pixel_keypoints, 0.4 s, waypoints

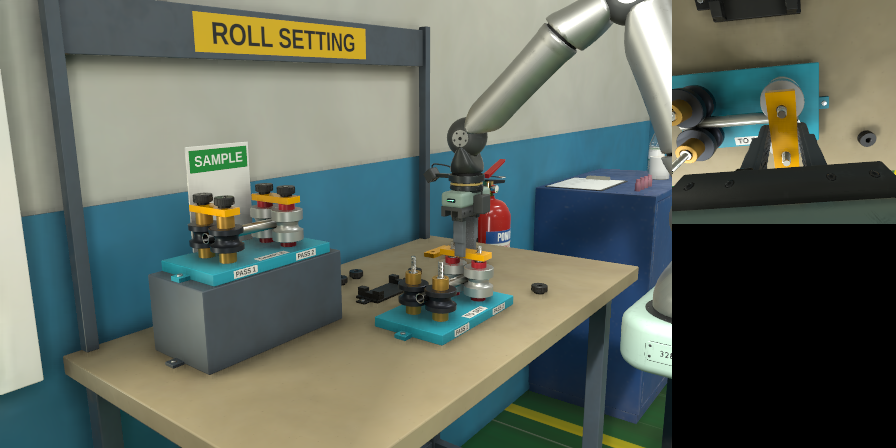R 262 50 1208, 3 98 21, 67 -17 72, 32. Base. Camera 1272, -3 -98 -20

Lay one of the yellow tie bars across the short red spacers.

R628450500625539510630535491 B500500500
